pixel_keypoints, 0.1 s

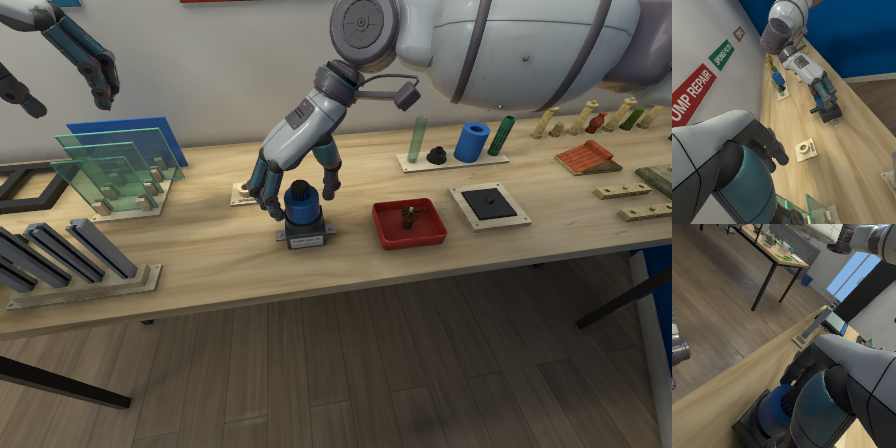R -56 -41 468, -1 65 76, -90 33 -28, 72, tips 21 12 153, 30 104 155, 6 104 155. L -386 -180 396, -1 66 75, -93 27 -24, 64, tips 21 -16 153, 30 -100 155, 5 -100 155. Camera 1267, 0 -66 -75

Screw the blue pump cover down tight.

R459368504485440526446488474t500499500i500500500m500500500 L156154503197320501267306503t500500500i500500500m500500500
